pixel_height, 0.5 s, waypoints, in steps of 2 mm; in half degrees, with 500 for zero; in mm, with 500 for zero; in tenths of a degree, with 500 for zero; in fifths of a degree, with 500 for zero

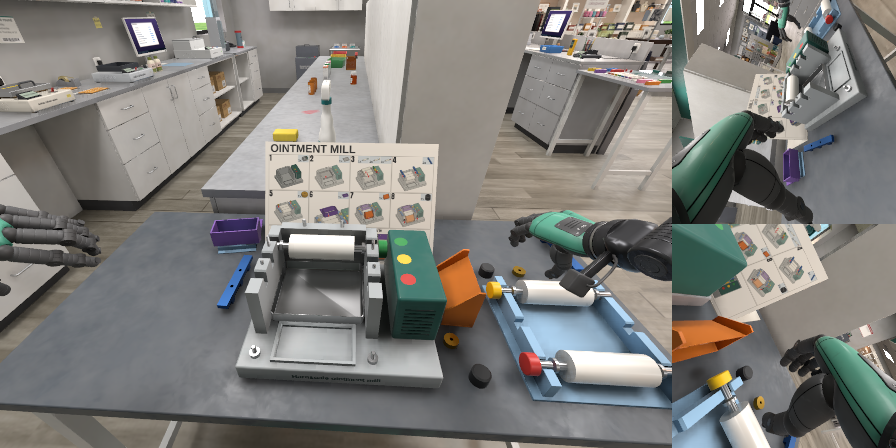R 374 376 423, 21 90 37, -41 -27 87, 64, tips 15 7 124, 21 86 125, 4 87 125, -12 87 122, -27 89 109. L -385 276 281, 6 86 50, -93 23 -28, 96, tips 15 12 123, 21 -106 124, 4 -106 125, -13 -107 122, -28 -104 102. Base. Head 3 30. Camera 1339, 0 58 82, 100 0 0

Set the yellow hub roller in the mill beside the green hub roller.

R565271460503544539499t500500500i500500500m500499500r500500500l500500500 L044272532t500500500i500500500m500500500 B500500500
